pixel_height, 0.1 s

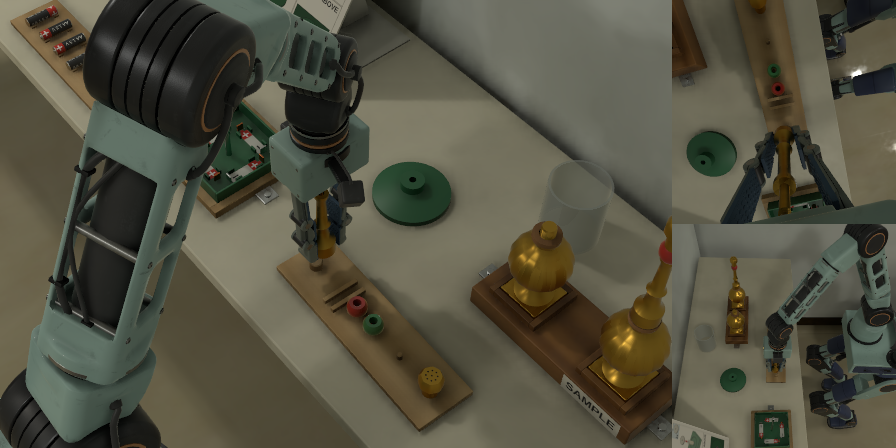R -21 1015 774, 0 100 0, -77 0 -64, 30. Base. Camera 1087, 0 79 61, 100 0 0

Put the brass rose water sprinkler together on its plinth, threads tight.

R348223106500479501470 B500500500
